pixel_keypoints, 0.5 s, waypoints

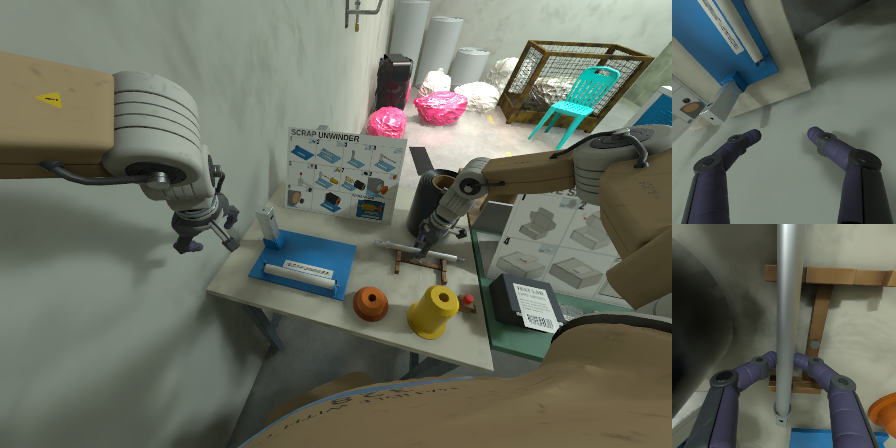R 265 85 732, -16 62 77, -26 72 -64, 13, tips 0 -14 146, 0 16 146. L -259 23 473, -31 36 88, -62 62 -48, 53, tips 0 35 146, 0 -34 146. Base. Head -21 47. Camera 622, 0 -68 -74

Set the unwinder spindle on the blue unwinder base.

R596494441577526444577533455t500526486i500463479 L365481499360534497393498502t500501500i500500500 B500500501 E500500
